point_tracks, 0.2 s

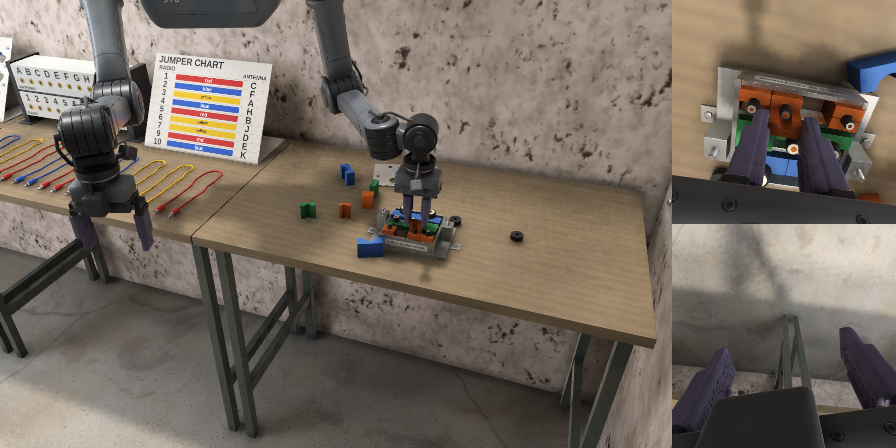R -385 30 991, 3 84 55, -100 -1 6, 94. L 183 -12 1272, 3 84 55, -93 -18 32, 28. Base. Camera 775, -3 -84 -55
0: (100.2, 180.4, 0.925)
1: (148.9, 240.3, 0.987)
2: (86.1, 239.6, 0.994)
10: (418.0, 170.7, 1.206)
11: (405.1, 215.8, 1.280)
12: (425.8, 219.4, 1.264)
base: (0.000, 0.000, 0.000)

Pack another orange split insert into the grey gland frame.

0: (99.9, 180.3, 0.925)
1: (148.7, 240.3, 0.987)
2: (85.9, 239.6, 0.994)
10: (418.0, 172.9, 1.208)
11: (411.0, 218.9, 1.277)
12: (419.6, 220.4, 1.271)
